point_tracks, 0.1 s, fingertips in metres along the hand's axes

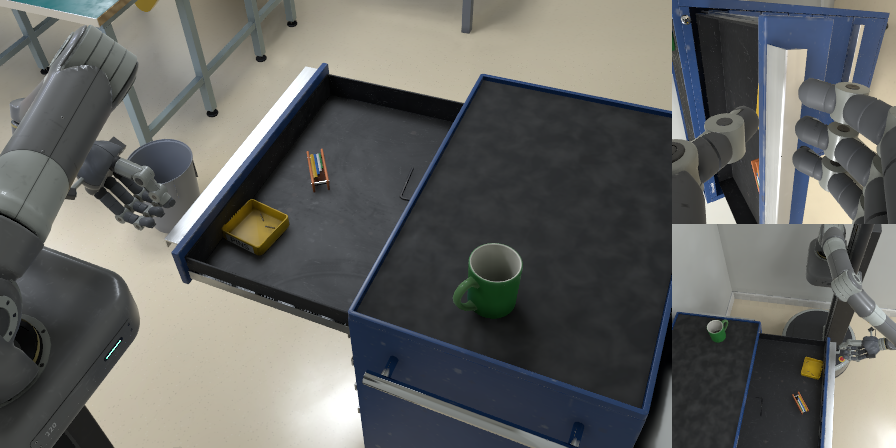R -341 -35 1389, 80 59 10, -41 43 81, 28, tips 0 -33 179, 30 19 173, 0 19 173, -30 19 173. Camera 1062, -9 -68 -73
0: (104.9, 167.6, 1.377)
1: (159.8, 199.0, 1.369)
2: (154.5, 210.3, 1.408)
3 thumb: (0.000, -0.033, 0.179)
4 index: (0.030, 0.019, 0.173)
5 middle: (0.000, 0.019, 0.173)
6 ring: (-0.030, 0.019, 0.173)

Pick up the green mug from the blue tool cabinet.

0: (105.1, 154.1, 1.336)
1: (164.5, 181.4, 1.312)
2: (152.9, 204.4, 1.387)
3 thumb: (0.000, -0.053, 0.176)
4 index: (0.030, 0.050, 0.178)
5 middle: (0.000, 0.050, 0.178)
6 ring: (-0.030, 0.050, 0.178)
